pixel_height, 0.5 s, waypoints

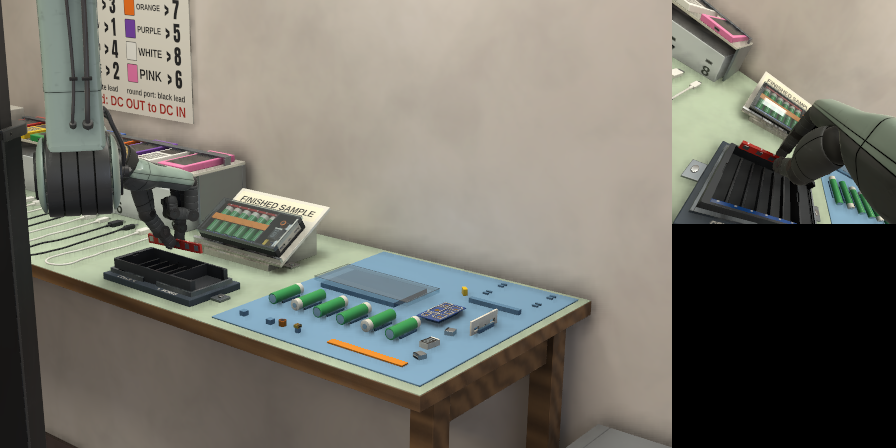R -269 525 1748, 18 98 13, 75 -22 63, 0, tips 20 47 148, 22 65 150, 8 54 76, -13 51 68. Camera 596, 0 28 96, 100 0 0

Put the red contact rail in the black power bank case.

R173243056496500496500t503512496i502488496m500499501r500499501
